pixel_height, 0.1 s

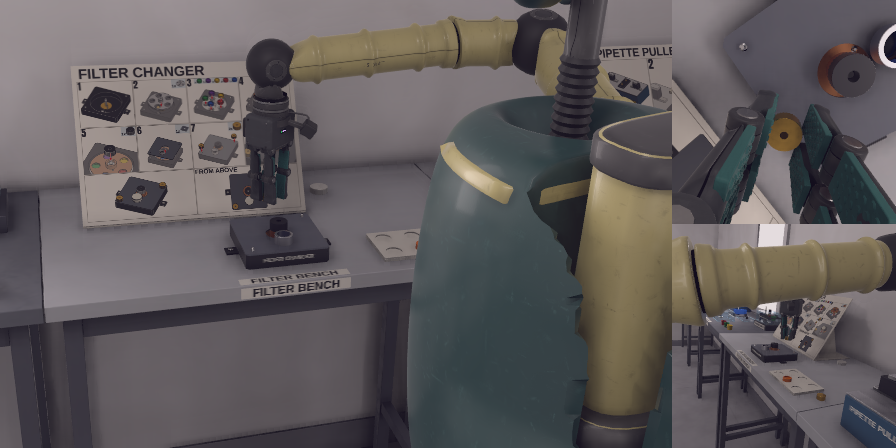R -95 629 1538, -1 100 1, -52 0 -85, 21. Base. Camera 717, 2 41 91, 100 -4 0

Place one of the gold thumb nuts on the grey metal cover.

R291189083500468499494 B500500500
